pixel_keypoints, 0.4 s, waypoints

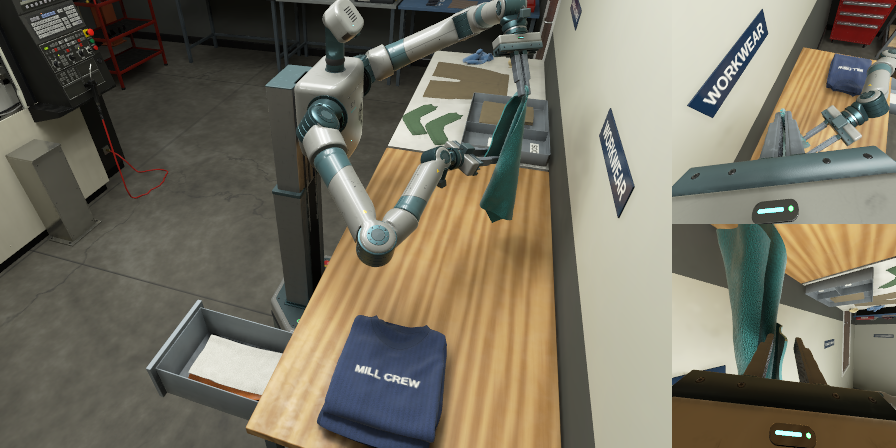R 505 -224 1466, 81 -14 57, -51 -64 57, 38. L 550 -387 1304, 13 99 -4, -99 12 -11, 5. Base. Camera 1941, -2 -77 -63

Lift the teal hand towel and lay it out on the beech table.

R628400500 L680242500683302500689301500 B500500500
